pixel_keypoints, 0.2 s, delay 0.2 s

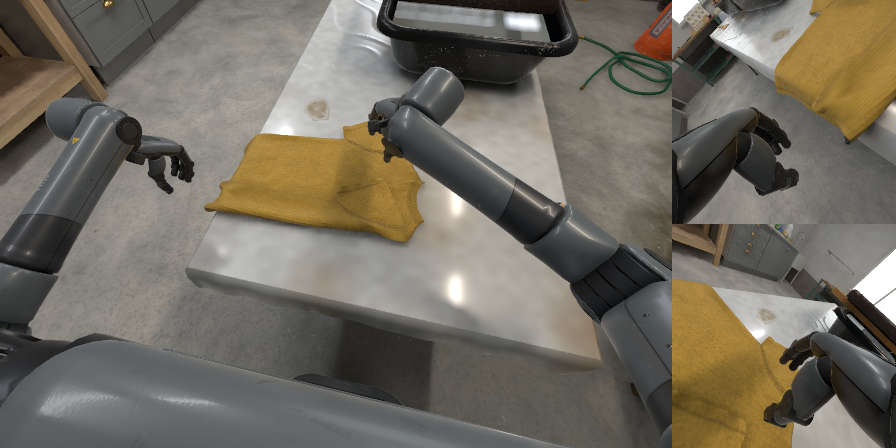R 103 -182 681, -3 48 88, -22 -86 47, 66, tips 17 6 124, 27 87 125, 6 88 125, -16 88 121. L -367 -97 704, -6 67 74, -42 65 -63, 32, tips 17 -23 123, 26 -71 124, 6 -71 125, -15 -70 121. Base. Head 12 57. Camera 1277, 0 -54 -84

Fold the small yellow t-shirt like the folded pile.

R545294557543383544530342548t500500500i500500500m500500500r500500500 L322367500333444503348427497t500500500i500499500m500500500r500500500 B500500500
